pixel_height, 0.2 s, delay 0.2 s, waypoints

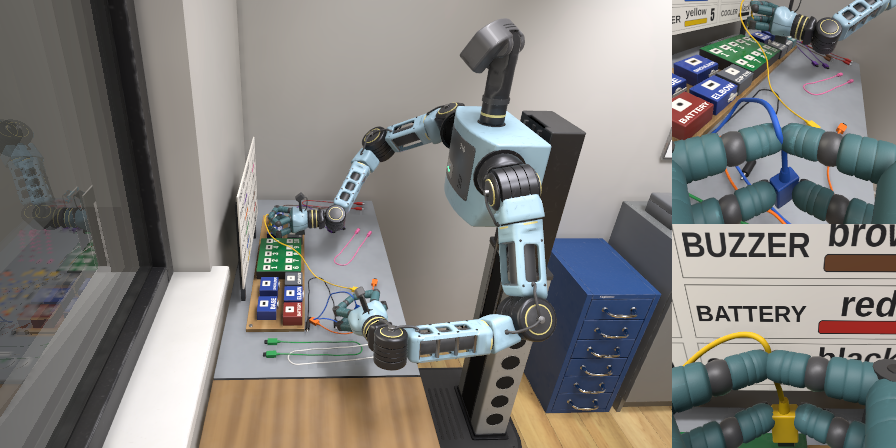R -194 739 1349, -100 5 -7, -7 -1 100, 0, tips 19 -13 107, 19 -2 106, -19 13 108, -19 -12 109. L 69 717 927, -28 23 93, 90 -28 34, 0, tips 19 5 109, 19 -7 109, -19 -12 107, -19 13 108. Base. Camera 854, 2 48 88, 100 -4 0

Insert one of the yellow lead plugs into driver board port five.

R263225096499502500500t500509493i500486486m500481483r500521482 L353301137501499500500t500492494i500512491m500509494r500491494 B500500500
